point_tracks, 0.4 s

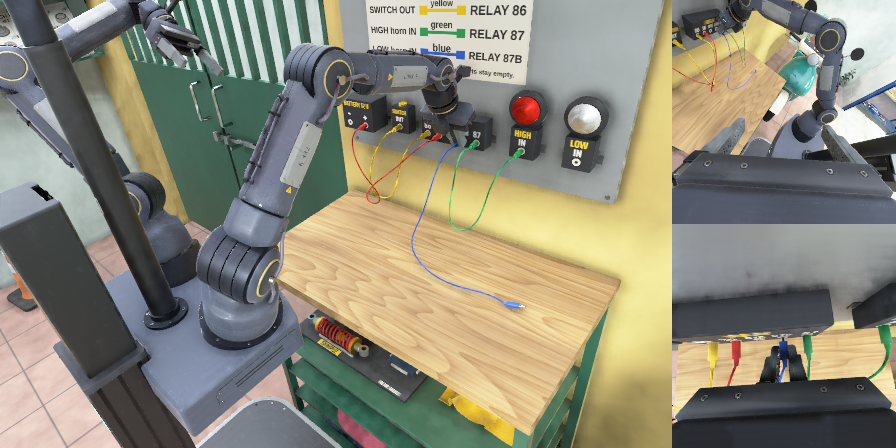R 299 -204 1110, 44 49 75, 72 30 -63, 11. L -301 -351 1005, 68 71 -18, -40 15 -90, 110. Base. Camera 783, -13 -83 -54
0: (444.1, 106.0, 1.020)
1: (451.5, 138.5, 1.120)
2: (462.8, 140.9, 1.100)
10: (166.0, 30.7, 1.027)
11: (178.1, 59.9, 0.946)
12: (217.8, 69.3, 1.064)
base: (0.000, 0.000, 0.000)

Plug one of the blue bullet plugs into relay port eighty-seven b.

0: (446.8, 104.2, 1.026)
1: (456.1, 136.8, 1.123)
2: (463.3, 138.2, 1.110)
10: (165.8, 30.7, 1.027)
11: (177.8, 59.9, 0.946)
12: (217.6, 69.3, 1.063)
